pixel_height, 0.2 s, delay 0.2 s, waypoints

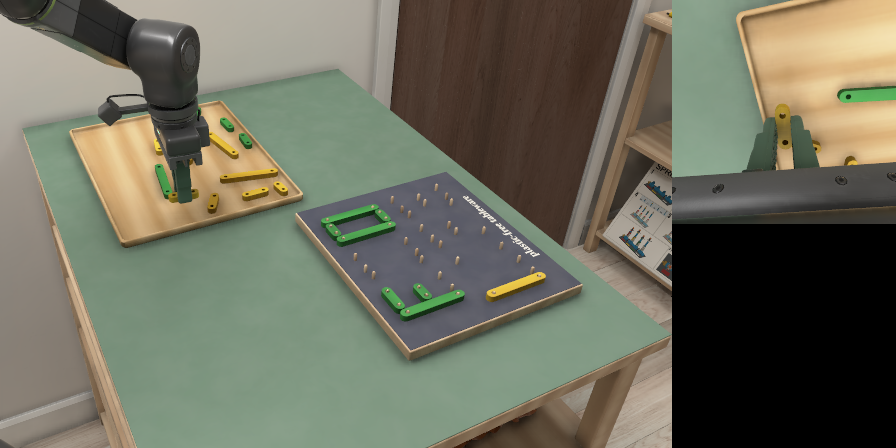R -213 596 888, 0 100 0, -39 0 92, 13. Base. Camera 654, 2 59 81, 100 -3 0

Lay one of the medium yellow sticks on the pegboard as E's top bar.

R219181071500528500487 B500501500
